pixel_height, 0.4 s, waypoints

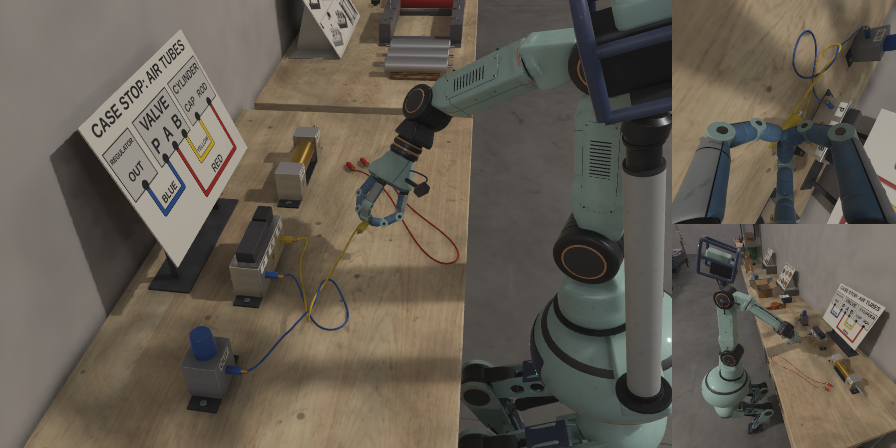R 14 757 973, -51 78 -37, -85 -51 11, 1, tips 0 -10 133, 4 2 129, -8 6 133. Base. Camera 856, -4 61 79, 100 6 0

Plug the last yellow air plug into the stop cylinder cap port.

R358199099490559506499t500510493i492495494m513491489
